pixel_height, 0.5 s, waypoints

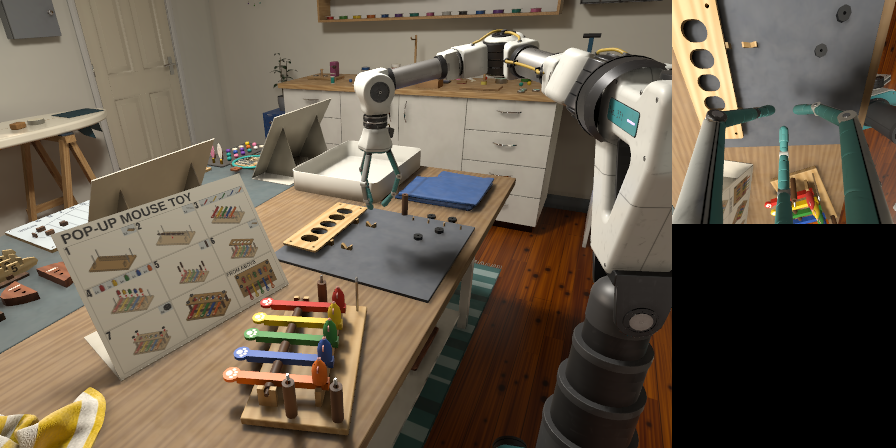R 85 462 1077, -1 100 0, 47 0 -88, 33, tips 0 -23 199, 20 11 199, -20 11 199. Base. Camera 612, -2 44 90, 100 4 0

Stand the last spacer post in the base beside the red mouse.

R399186119501486499501t500500500i500500500m500500500
